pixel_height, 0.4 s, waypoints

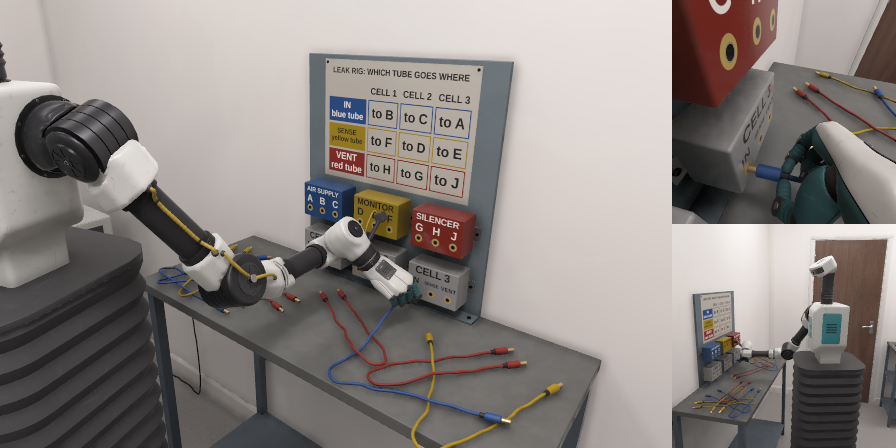R 175 589 1049, 33 87 37, 72 2 -70, 0, tips 16 36 106, 19 55 108, 7 45 63, -10 43 56, -22 41 51. Base. Camera 636, 0 36 93, 100 -1 0

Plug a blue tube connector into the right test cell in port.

R407295049501500500500t502509495i502492495m500500501r500500500l501500501 B500500500
